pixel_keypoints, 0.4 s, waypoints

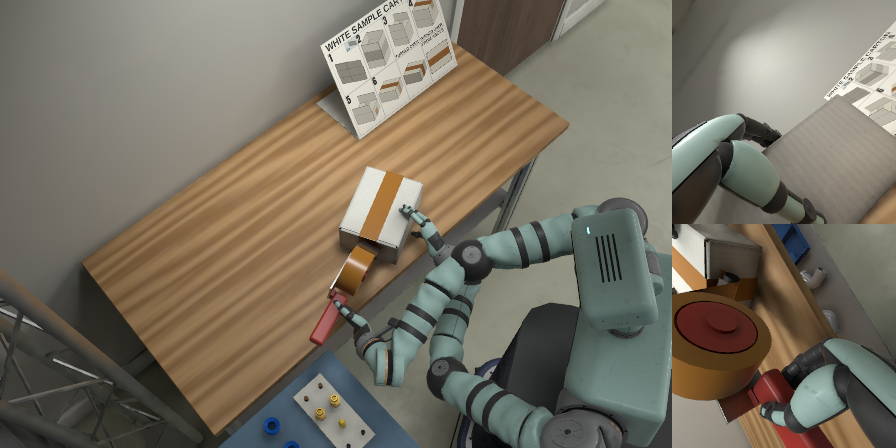R 6 185 1386, -71 -67 20, 14 14 98, 18, tips 13 24 104, 15 57 106, 4 52 105. L 190 -6 1552, -60 -33 73, 34 72 61, 78, tips 13 6 105, 18 -85 105, 4 -85 105. Base. Camera 1419, -4 -49 -87

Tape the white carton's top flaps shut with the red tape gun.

R539674504500619508502618498t492529487i501473489m501495498 L605521503576514501567479507t500500499i500518503m500516501 B500500500
